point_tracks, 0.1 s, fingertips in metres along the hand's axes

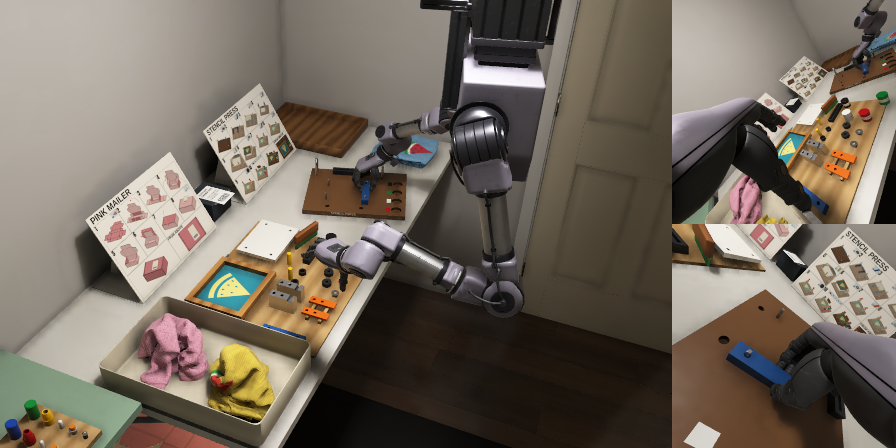R 107 -131 2579, -2 82 57, -100 -6 4, 20, tips 15 28 124, 22 63 126, 5 63 125, -12 43 56, -28 40 51. L -12 114 1822, -19 58 79, 49 75 -44, 96, tips 15 12 123, 26 -105 124, 5 -106 125, -16 -106 122, -40 -102 103. Base. Camera 1450, 1 -81 -59
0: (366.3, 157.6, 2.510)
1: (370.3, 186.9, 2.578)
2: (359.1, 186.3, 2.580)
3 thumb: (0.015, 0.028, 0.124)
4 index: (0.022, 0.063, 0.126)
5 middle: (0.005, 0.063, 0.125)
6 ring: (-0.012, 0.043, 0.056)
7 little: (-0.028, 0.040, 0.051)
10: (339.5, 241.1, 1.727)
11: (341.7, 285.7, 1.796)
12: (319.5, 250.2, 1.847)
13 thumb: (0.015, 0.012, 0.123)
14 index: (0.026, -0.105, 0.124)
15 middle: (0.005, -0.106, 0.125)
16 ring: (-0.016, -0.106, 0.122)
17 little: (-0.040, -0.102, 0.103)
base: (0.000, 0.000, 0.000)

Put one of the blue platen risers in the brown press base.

0: (366.3, 157.7, 2.510)
1: (370.6, 187.0, 2.578)
2: (358.8, 186.4, 2.580)
3 thumb: (0.015, 0.027, 0.124)
4 index: (0.022, 0.065, 0.126)
5 middle: (0.005, 0.065, 0.125)
10: (339.5, 241.2, 1.727)
11: (341.6, 285.8, 1.796)
12: (319.5, 250.3, 1.847)
